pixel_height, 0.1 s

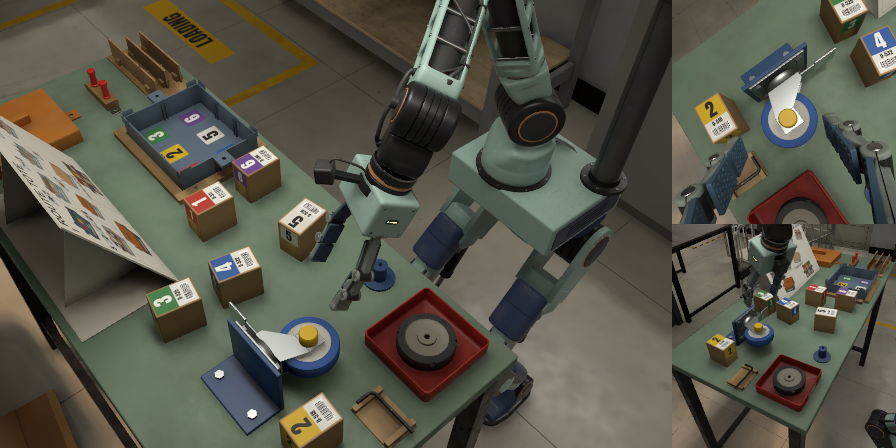R 1 792 607, -39 91 -13, -32 0 95, 80. Base. Camera 1025, 1 75 66, 100 -1 0

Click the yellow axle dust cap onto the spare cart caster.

R336263253500500500500
